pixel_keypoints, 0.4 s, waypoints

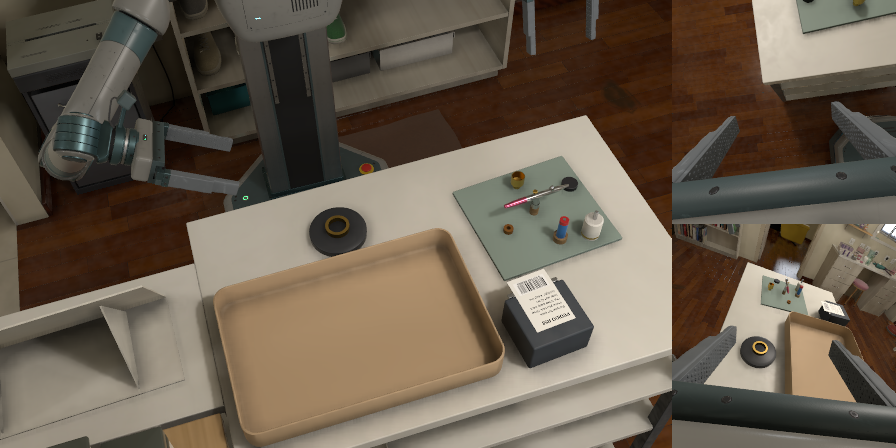R -193 -106 1397, 93 15 34, 18 62 -77, 128. L 488 -398 1696, 17 82 54, -96 27 -11, 128. Base. Camera 2189, -8 -60 -80

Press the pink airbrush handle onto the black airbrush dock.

R325393500 L725144503695234503756209504 B500500500
